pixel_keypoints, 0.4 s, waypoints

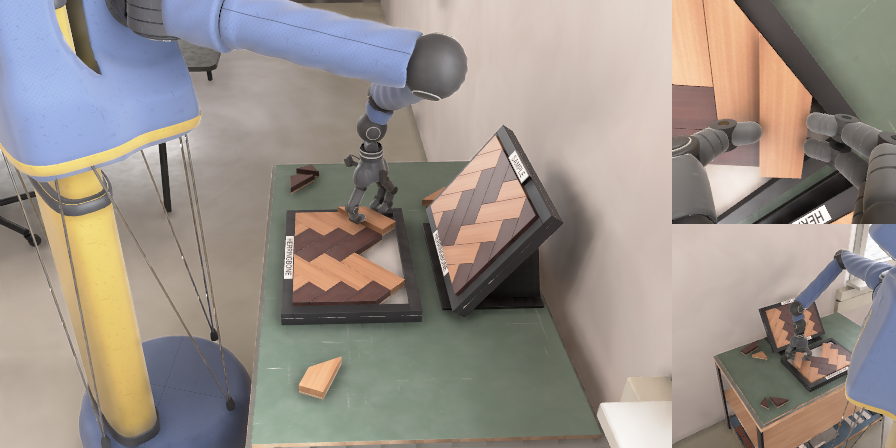R 91 -24 1877, 1 83 56, 69 -41 60, 45, tips 0 -35 159, 15 32 160, -15 32 160. Base. Camera 1094, 0 -83 -55

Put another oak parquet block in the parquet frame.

R533432502527495504538483500t500512494i500491497m500491497 B500500500
